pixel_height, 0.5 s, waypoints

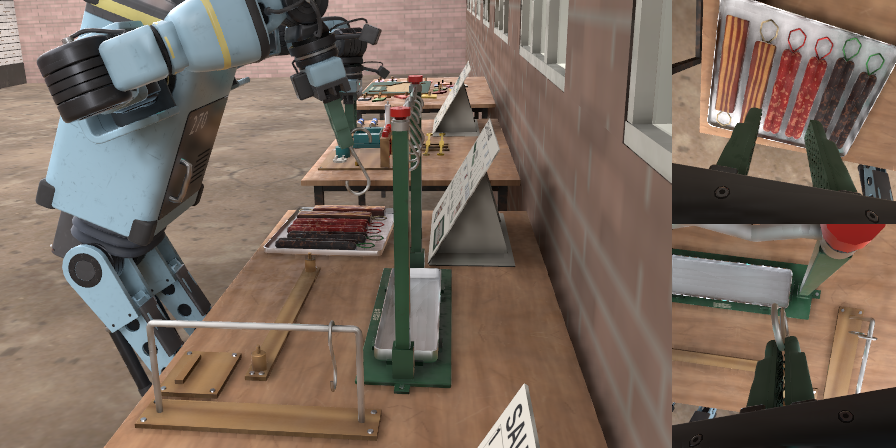R 5 195 1085, 28 96 4, 20 -2 -98, 4. L 28 303 1861, 0 100 1, -15 1 -99, 40. Base. Camera 576, -1 29 96, 100 4 0

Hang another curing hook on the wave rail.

R367099425503540493496 L350125273 B500500500
